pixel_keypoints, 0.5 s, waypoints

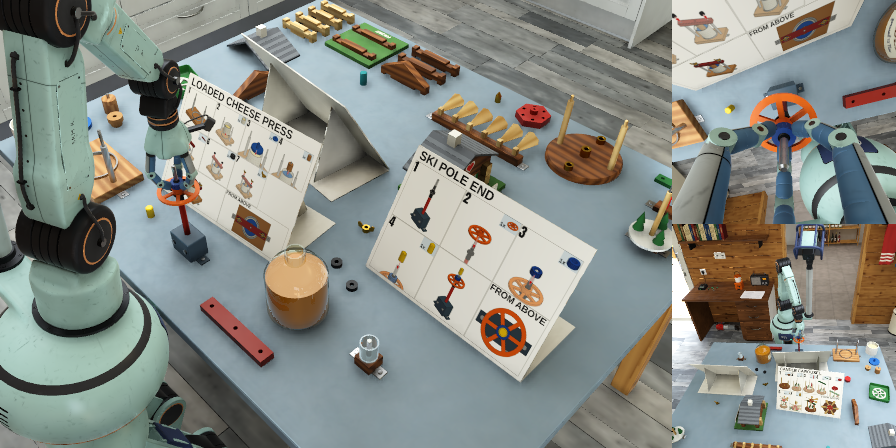R -334 -90 1467, 0 72 70, -3 70 -72, 21, tips 0 -18 146, 16 9 146, -15 9 146. Base. Camera 1169, 0 -72 -70

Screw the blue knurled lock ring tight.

R331364499337423501344445498t500494501i505503501m495503500 B500500500
